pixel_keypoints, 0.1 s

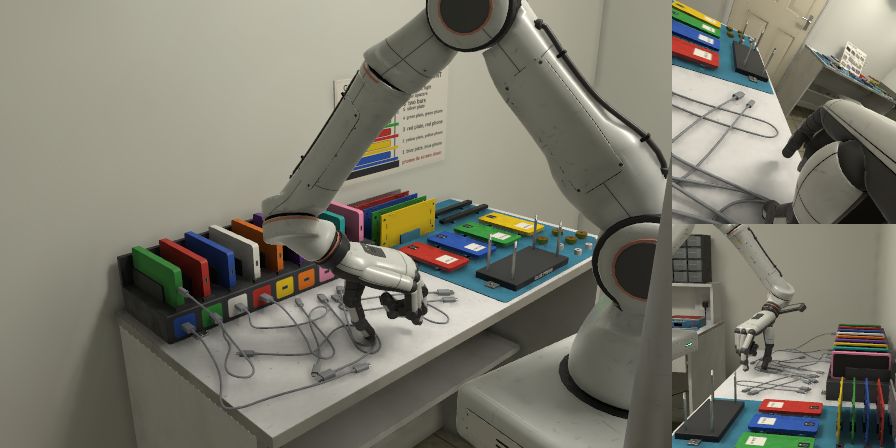R 99 176 1122, 18 87 46, 96 -25 11, 43, tips 19 23 174, 21 112 176, 9 62 105, -14 57 94, -30 56 85. Base. Camera 572, -2 -94 -34

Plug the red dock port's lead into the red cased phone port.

R557560502552651502581637503t502500500m500500499r500500500l500500500 B500500500
